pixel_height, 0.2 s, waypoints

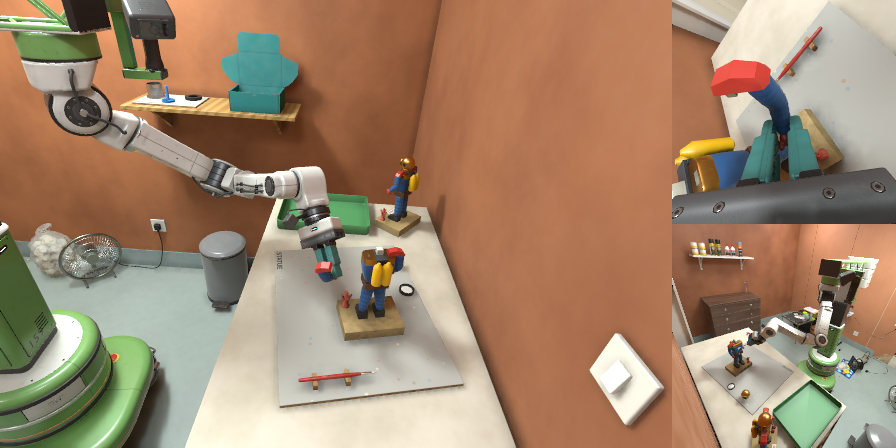R 25 529 629, 32 70 -64, -79 57 23, 15. Base. Camera 699, 3 53 85, 100 -6 0

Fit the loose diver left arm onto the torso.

R335266184484478522485 B499500500
